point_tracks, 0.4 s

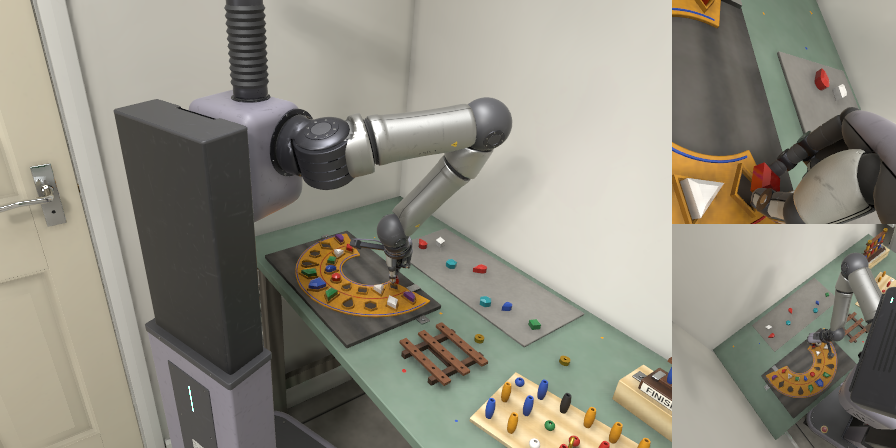R 142 125 1246, -2 88 47, 38 -43 82, 5, tips 13 27 104, 13 50 105, 5 38 53, -8 36 47. Base. Camera 1527, 1 -87 -49
0: (397.8, 231.4, 1.190)
1: (392.3, 277.6, 1.236)
2: (395.3, 272.4, 1.257)
3: (0.013, 0.027, 0.104)
4: (0.013, 0.050, 0.105)
5: (0.005, 0.038, 0.053)
6: (-0.008, 0.036, 0.047)
base: (0.000, 0.000, 0.000)

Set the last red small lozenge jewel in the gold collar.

0: (397.9, 232.6, 1.192)
1: (392.7, 278.2, 1.240)
2: (395.1, 274.0, 1.257)
3: (0.013, 0.038, 0.100)
4: (0.015, 0.038, 0.101)
6: (-0.008, 0.035, 0.047)
